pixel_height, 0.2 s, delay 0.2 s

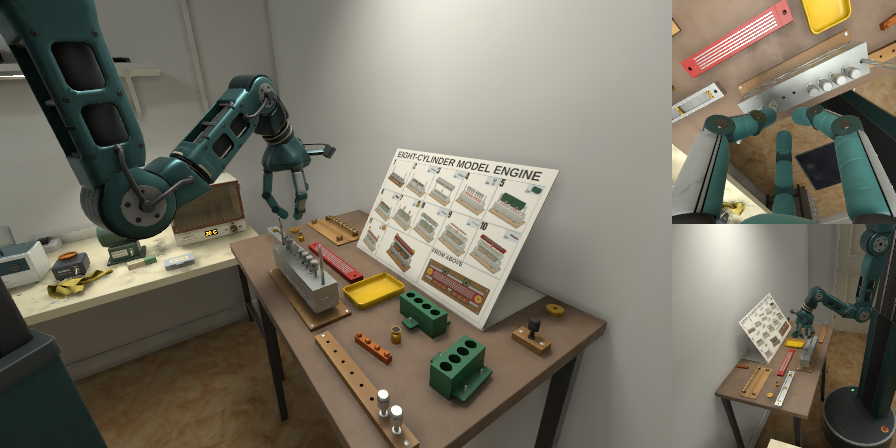R -109 211 629, 1 100 -5, -44 -4 -90, 21, tips 0 -18 153, 16 9 152, -16 9 152. Base. Camera 395, -3 37 93, 100 7 0

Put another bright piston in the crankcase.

R324215196501535500501t500500500i500500500m500500500 B500500500
